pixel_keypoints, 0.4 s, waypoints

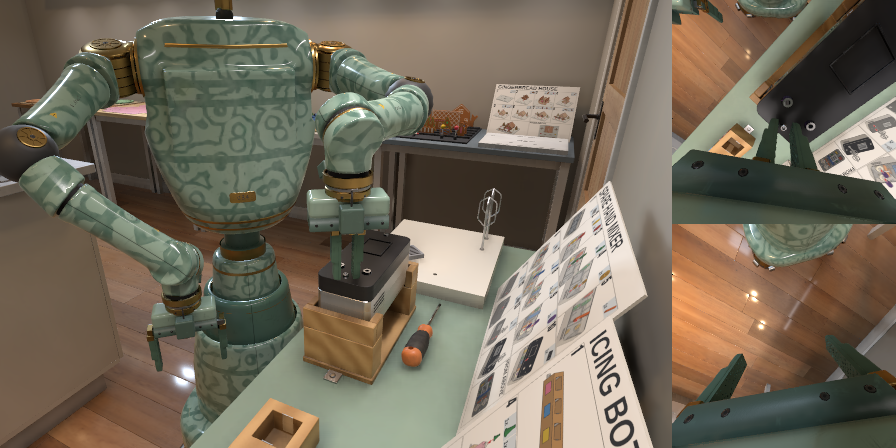R -283 262 844, 0 92 39, 96 -11 27, 110. L 15 68 643, -1 92 38, 99 -4 12, 17. Base. Camera 1283, 0 -92 -38

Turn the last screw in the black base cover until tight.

R348620500 L512453500515559518503573480 B500500500
